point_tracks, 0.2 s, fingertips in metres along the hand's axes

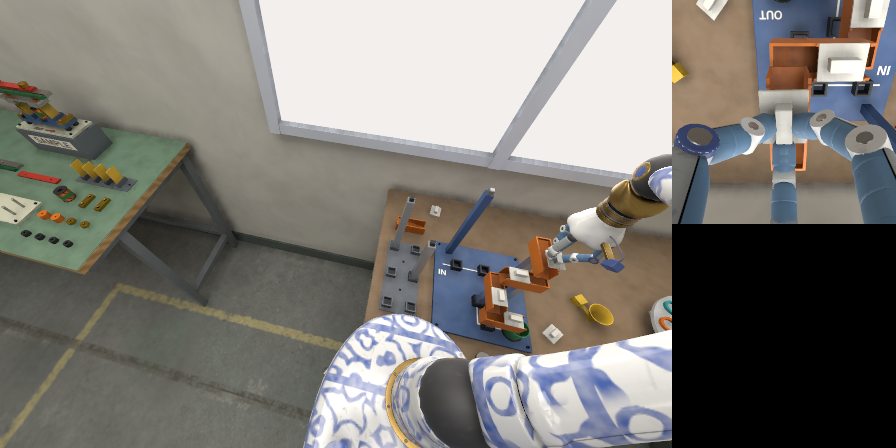R 525 70 633, 0 57 82, -72 -57 40, 11, tips 0 -14 146, 12 7 146, -11 6 146. Base. Camera 814, 0 -57 -82
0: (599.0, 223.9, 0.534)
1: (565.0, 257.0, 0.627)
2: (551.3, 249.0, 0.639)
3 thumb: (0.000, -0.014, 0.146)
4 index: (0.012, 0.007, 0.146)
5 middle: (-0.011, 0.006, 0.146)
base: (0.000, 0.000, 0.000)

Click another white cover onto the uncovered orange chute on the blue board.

0: (595.1, 222.4, 0.540)
1: (559.3, 254.3, 0.634)
2: (550.5, 249.2, 0.642)
3 thumb: (0.000, -0.008, 0.143)
4 index: (0.005, 0.001, 0.142)
5 middle: (-0.006, 0.002, 0.143)
